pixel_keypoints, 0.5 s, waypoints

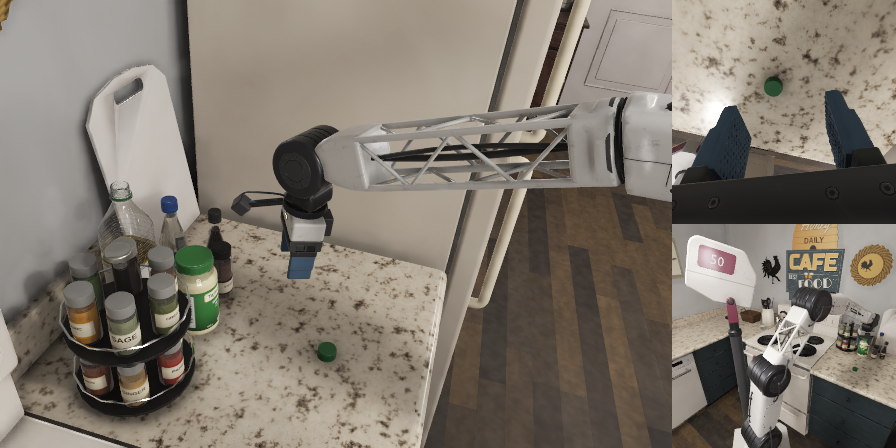R -68 58 955, -18 81 56, -22 -58 78, 62. Camera 816, 9 -81 -58

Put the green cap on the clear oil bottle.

R498576576504673580481629567
